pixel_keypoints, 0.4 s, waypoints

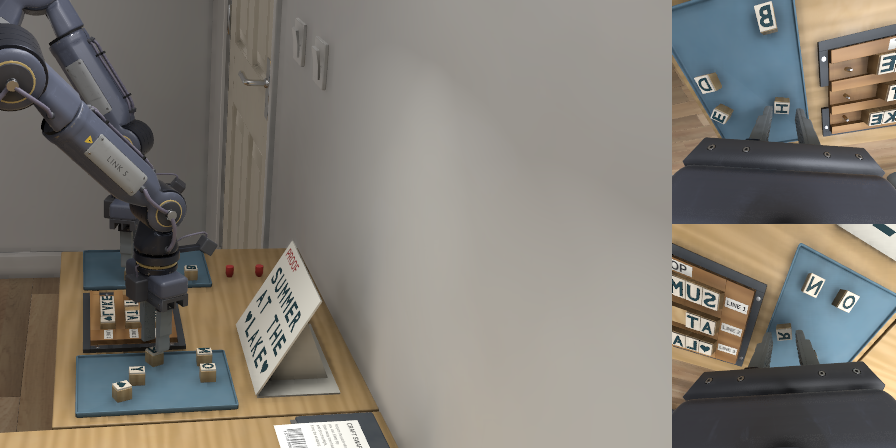R -285 180 1601, -8 93 35, 65 32 -69, 33. L -385 61 1892, -8 93 35, -6 35 -94, 33. Base. Camera 796, 8 -93 -35

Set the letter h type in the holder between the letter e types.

R321564500 L296457502292555502298539502 B500500500
